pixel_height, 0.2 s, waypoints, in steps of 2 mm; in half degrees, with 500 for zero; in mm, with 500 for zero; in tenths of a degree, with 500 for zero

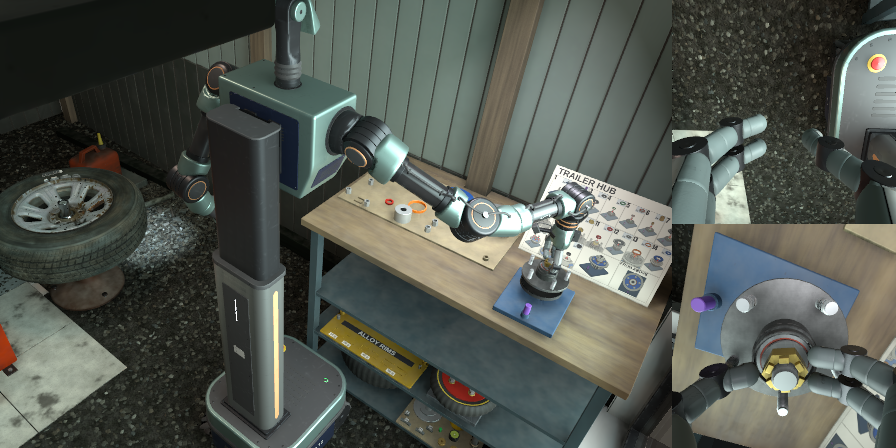R 681 1043 1183, 0 100 1, 22 -1 98, 36, tips 0 -28 129, 12 26 131, -12 26 131. L -315 1434 1532, -11 99 6, 73 12 -67, 30, tips 0 24 145, 12 -23 147, -12 -23 147. Base. Camera 2028, 4 62 79, 100 -6 0

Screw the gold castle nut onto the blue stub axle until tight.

R549264492500394499499t500501500i500500500m500499500 L229266297500501501501t500500500i500500500m500500500 B500500500
